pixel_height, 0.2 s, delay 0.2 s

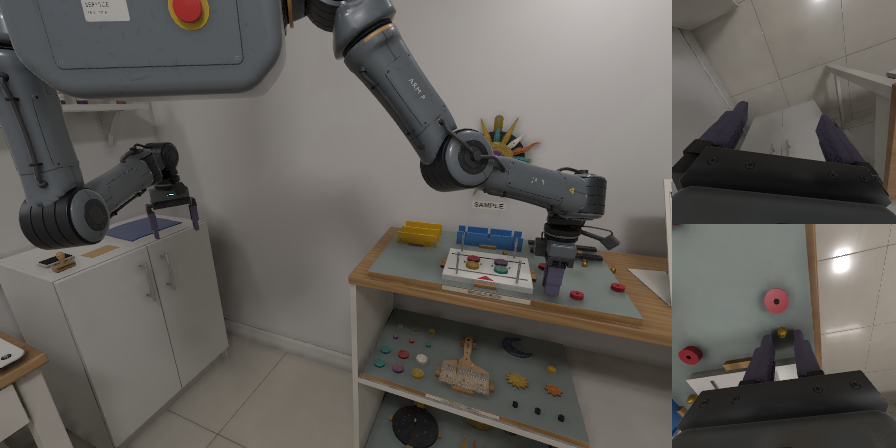R 495 416 684, 0 100 0, -43 0 -90, 28. L -468 307 877, 0 100 0, -82 0 -58, 94. Base. Camera 456, -1 33 94, 100 4 0

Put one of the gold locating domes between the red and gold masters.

R549288031500500500472 L176229148 B500500500
